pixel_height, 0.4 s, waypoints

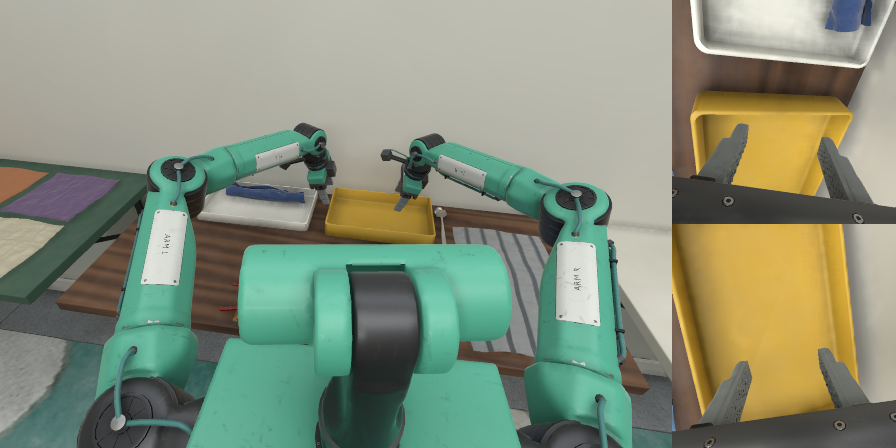R 212 587 878, -17 93 32, 12 -31 94, 64. L -5 586 904, 25 93 27, 12 -30 95, 66. Base. Camera 698, 2 62 78, 100 -4 0

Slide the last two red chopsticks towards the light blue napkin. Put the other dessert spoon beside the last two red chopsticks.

R398197112500500500500 L327190113500500500500 B487424499
